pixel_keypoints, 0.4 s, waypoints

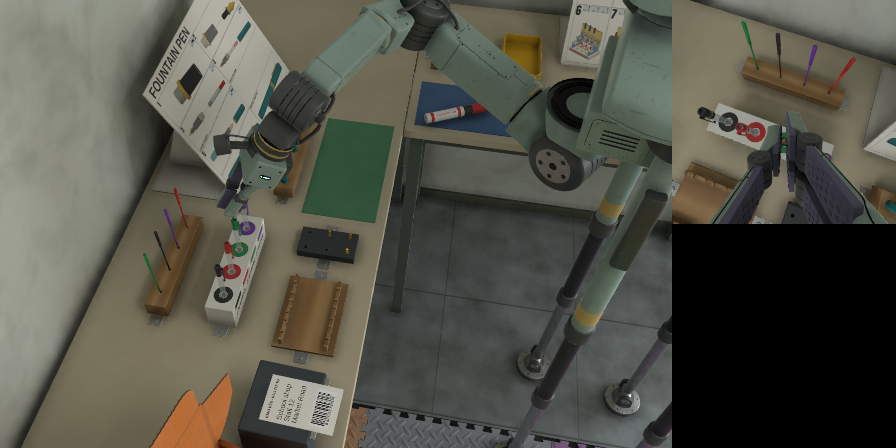R -175 -31 1189, -49 60 63, -16 -77 62, 3. Camera 1865, 0 -63 -78

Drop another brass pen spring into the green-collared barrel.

R427409508397484509397472506
